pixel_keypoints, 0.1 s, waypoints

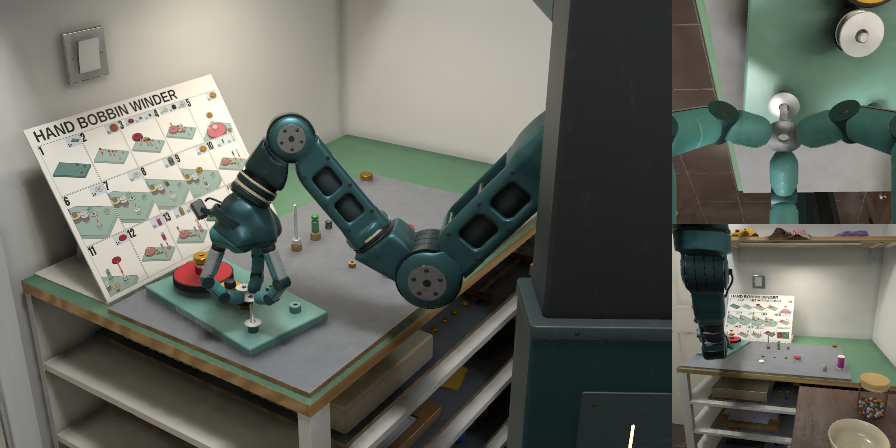R -120 109 1218, 3 92 39, 93 -17 34, 19, tips 0 -18 136, 15 9 135, -15 9 136. Base. Camera 664, -2 -91 -40

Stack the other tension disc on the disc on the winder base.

R409506503407625505424620501t500501499i498499498m502498498 B500500500
